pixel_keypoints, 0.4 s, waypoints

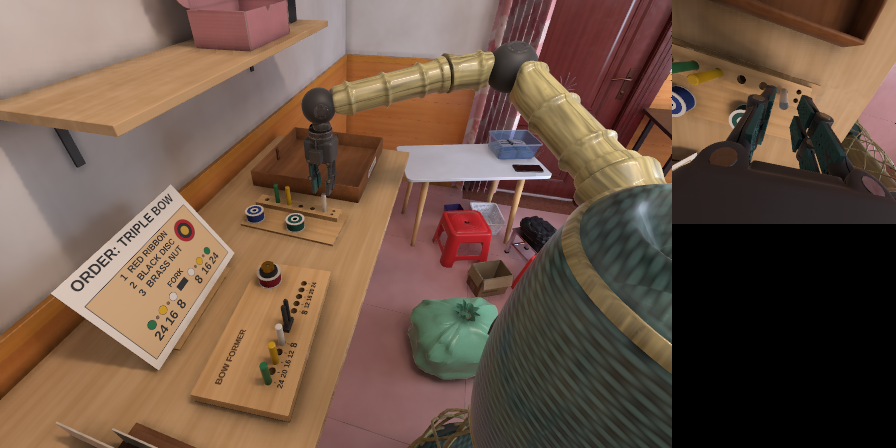R -37 -114 978, 2 78 63, 95 19 -26, 30. Base. Camera 646, -2 -78 -63

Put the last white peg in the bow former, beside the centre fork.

R484385501478439501494443501 B500500500
